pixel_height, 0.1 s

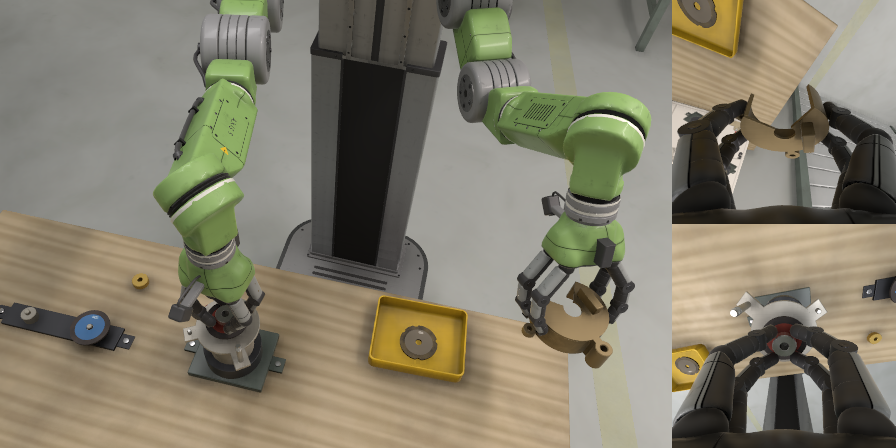R -133 721 409, 0 100 0, -93 0 37, 13, tips 18 -14 147, 18 15 147, -18 14 147, -18 -14 147. L 335 663 387, 6 93 -37, 98 1 20, 80, tips 19 49 146, 18 -47 147, -18 -47 146, -18 49 147. Base. Camera 859, 3 78 62, 100 -3 0

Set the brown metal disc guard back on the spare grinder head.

R224311139500441500501t501500500i500500500m500500500r500500500 L568310197500500500485t499468495i504550486m504550486r504447485 B500500500
